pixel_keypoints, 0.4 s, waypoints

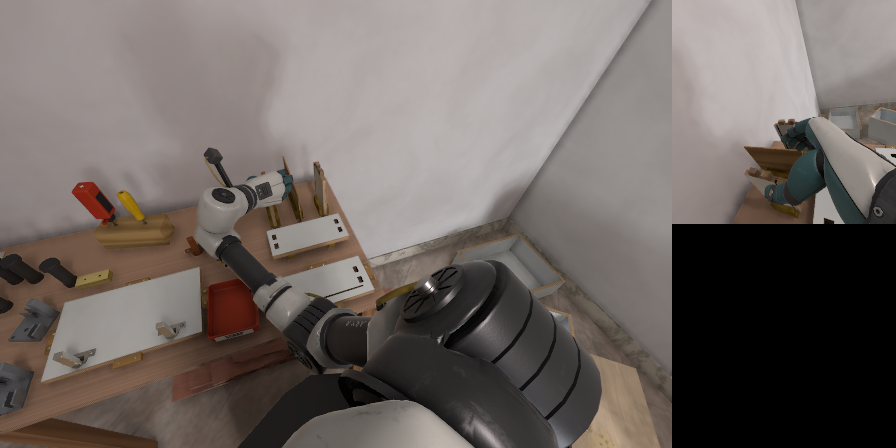R -186 -120 762, -26 -24 94, 94 -29 19, 68, tips 15 5 124, 21 88 126, 4 89 125, -12 89 122, -28 94 107. Base. Head -49 48. Camera 723, 0 -67 -75

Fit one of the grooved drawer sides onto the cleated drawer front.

R431443542420439541440431532t500517500i500481500m500480500r500480500l500482502 B500500500
